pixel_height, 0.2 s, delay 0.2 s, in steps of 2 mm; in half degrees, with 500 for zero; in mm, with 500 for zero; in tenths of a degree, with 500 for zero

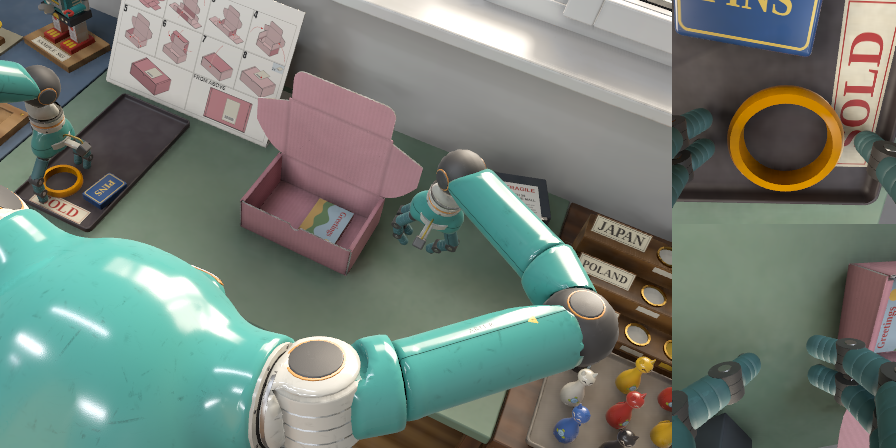R 260 957 765, -5 98 21, -90 -14 41, 32, tips 0 -25 145, 12 23 146, -12 24 146. L -426 1078 956, 0 100 0, -44 -1 -90, 98, tips 0 58 145, 12 -57 147, -12 -57 147. Base. Camera 1861, 9 77 63, 99 -11 0

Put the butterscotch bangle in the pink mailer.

R418239452500500500501t500500500m500500500 L062179388500500500501t500500500i500499500m500500500 B500500500
